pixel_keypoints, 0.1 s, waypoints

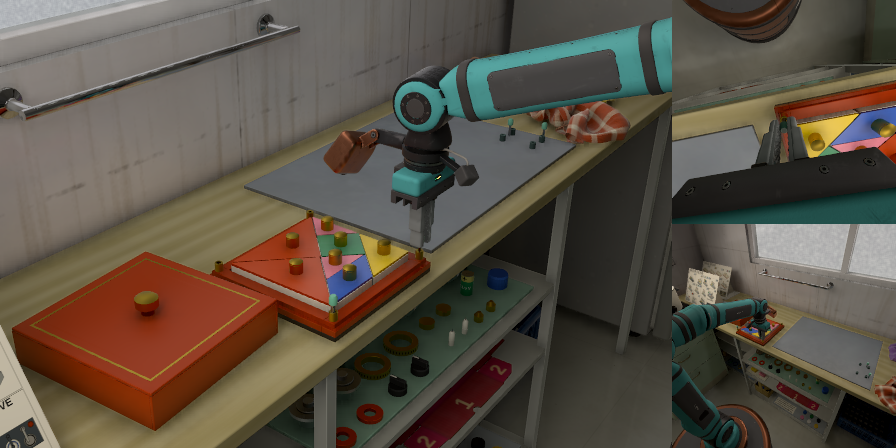R 132 19 1355, -1 89 45, -59 36 -72, 11. Base. Camera 1507, 1 -89 -46

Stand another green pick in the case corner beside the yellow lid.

R587412501590510505575526497 B500499500
